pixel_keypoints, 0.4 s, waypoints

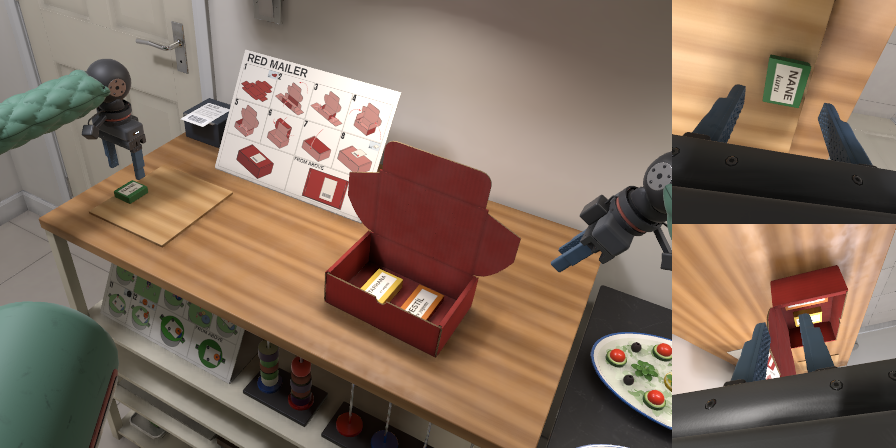R 362 52 937, -45 51 74, -55 49 -67, 30. L -473 -128 1338, -4 79 61, -84 -35 41, 74. Base. Camera 817, 4 -79 -61

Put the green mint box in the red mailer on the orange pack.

R787489500 L285379527281438525310457527 B500500500
